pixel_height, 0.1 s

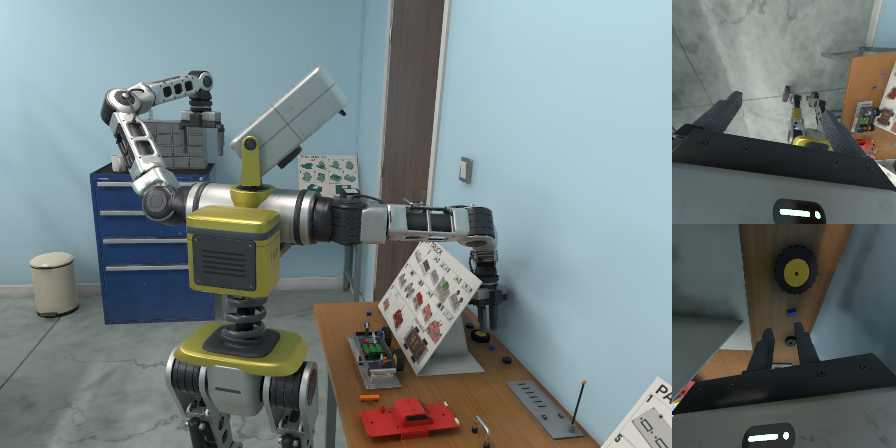R 467 649 1260, 11 98 -19, 87 0 49, 29. L -410 203 1508, 0 100 0, 98 0 -20, 110. Base. Camera 721, 1 27 96, 100 -4 0

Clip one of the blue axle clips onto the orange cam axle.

R488329062 L202150518 B500500500
